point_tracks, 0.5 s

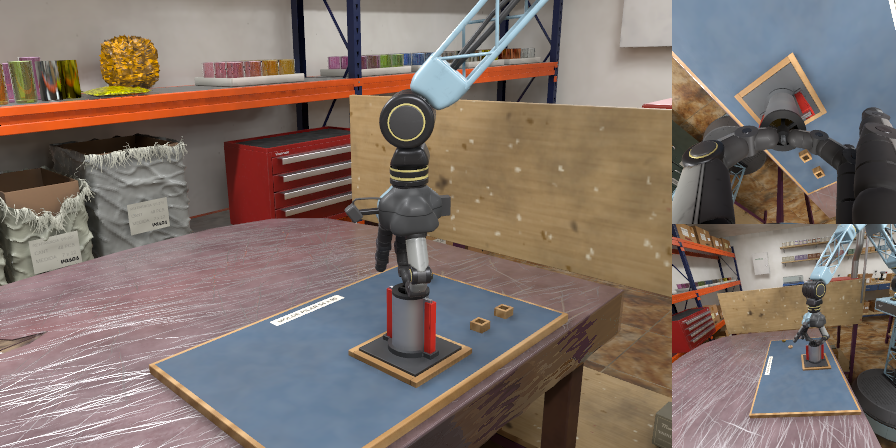R 123 104 972, 5 95 31, -11 -30 95, 10, tips 0 -19 157, 30 108 171, 0 15 159, -30 96 176. Base. Camera 523, -3 -96 -29
0: (408.6, 216.8, 0.935)
1: (411.6, 289.9, 0.958)
2: (407.5, 282.5, 0.987)
3: (0.000, -0.019, 0.157)
4: (0.030, 0.108, 0.171)
5: (0.000, 0.015, 0.159)
6: (-0.030, 0.096, 0.176)
base: (0.000, 0.000, 0.000)

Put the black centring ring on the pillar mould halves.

0: (408.7, 217.6, 0.936)
1: (412.3, 292.0, 0.954)
2: (406.7, 281.9, 0.993)
3: (0.000, -0.026, 0.157)
4: (0.030, 0.109, 0.170)
5: (0.000, 0.022, 0.159)
6: (-0.030, 0.098, 0.175)
